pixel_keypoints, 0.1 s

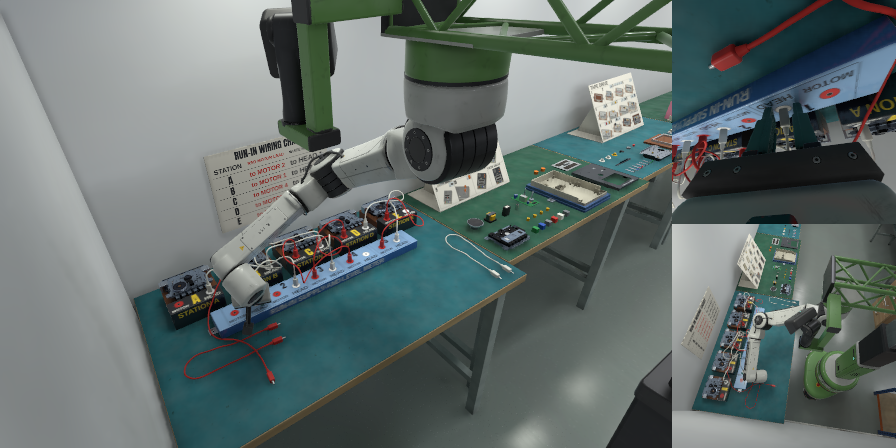R -228 218 1108, -10 34 93, -97 16 -16, 26. Base. Camera 812, -5 -84 -53

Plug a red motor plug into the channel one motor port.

R414602499427611499410616499 B500500500
